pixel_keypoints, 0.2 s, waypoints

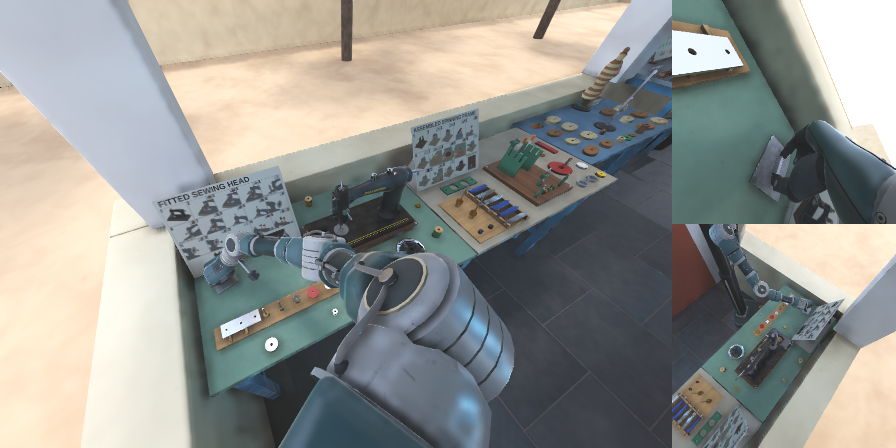R -402 200 845, -22 40 89, -77 48 -41, 14, tips 14 27 124, 15 67 126, 6 44 71, -10 40 63, -21 39 57. Base. Head -57 50. Camera 797, 0 -64 -77

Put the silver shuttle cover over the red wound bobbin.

R380571501391579498385584505t502512497i502488497m500500498r500500498l500500498 B500500500
